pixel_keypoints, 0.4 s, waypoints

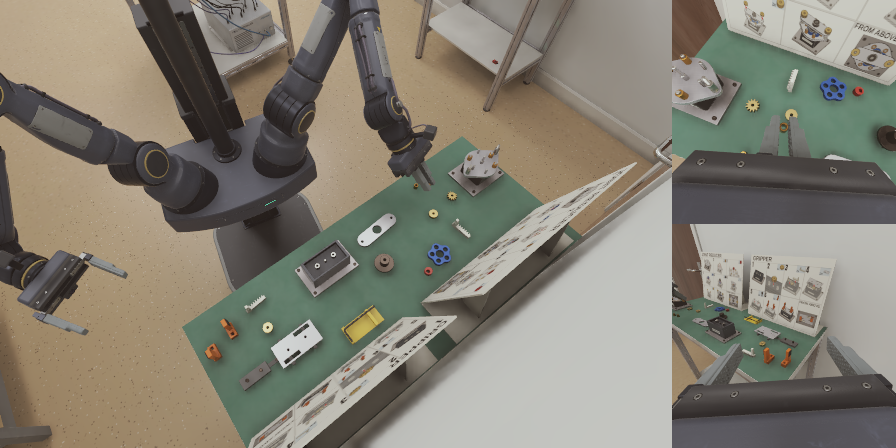R -455 147 707, 93 36 -1, -32 80 -51, 110. L 234 -102 930, 57 68 46, -59 73 -35, 11. Base. Camera 890, -4 -45 -89

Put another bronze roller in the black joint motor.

R209578500 L619359483641411495642401493
